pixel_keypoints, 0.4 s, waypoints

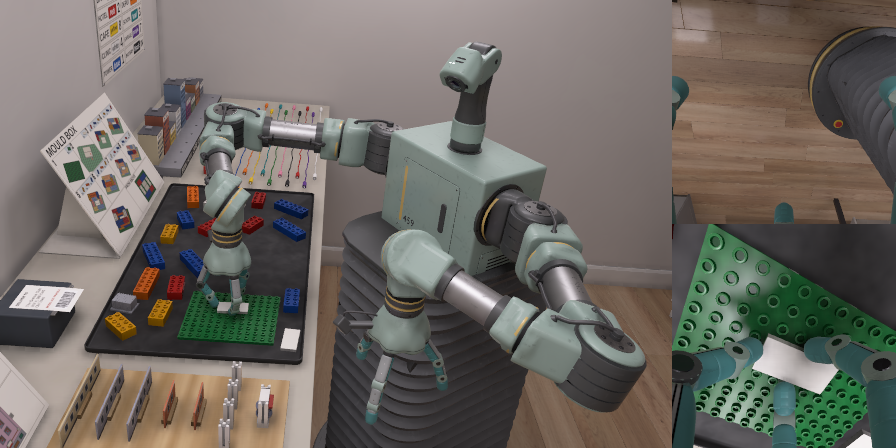R -229 165 1356, -8 87 48, 100 8 0, 36, tips 0 -26 147, 23 13 147, -22 13 146. L 90 254 1031, -7 87 48, -55 -44 71, 142, tips 0 82 147, 71 -41 147, -71 -41 147. Base. Camera 843, 8 -87 -48

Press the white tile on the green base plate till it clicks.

R392542501383613500402614502t500512500i489494500m510494500 L564645500525691500587783500 B500500500
